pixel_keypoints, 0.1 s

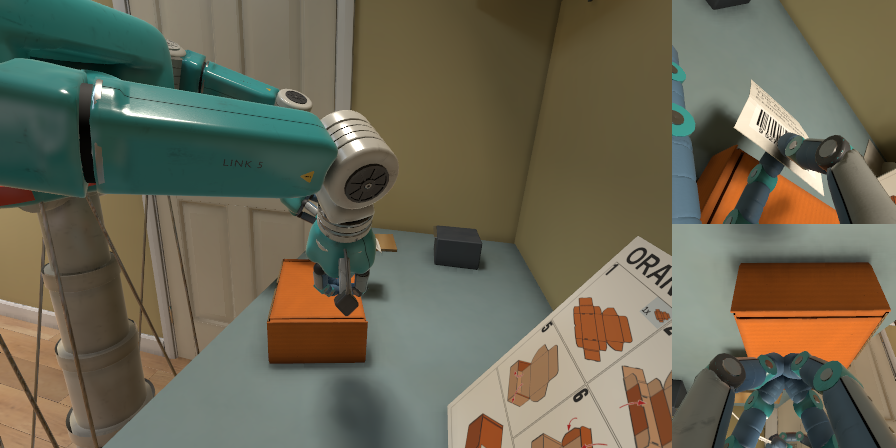R 2 84 473, -6 67 74, -72 -54 43, 2, tips 0 -8 123, 6 0 124, 0 8 123, -8 0 122. L 8 -14 710, 87 48 12, 49 -83 -26, 0, tips 0 4 123, 84 0 118, 0 -5 123, -85 0 118. Base. Camera 373, 2 -95 -30

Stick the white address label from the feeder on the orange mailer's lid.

R507503499505595502496584498t500503498i493500496m500494497r504500498 L430451444486489451481502451t500489493i500500500m500515491r500500500 B500500500
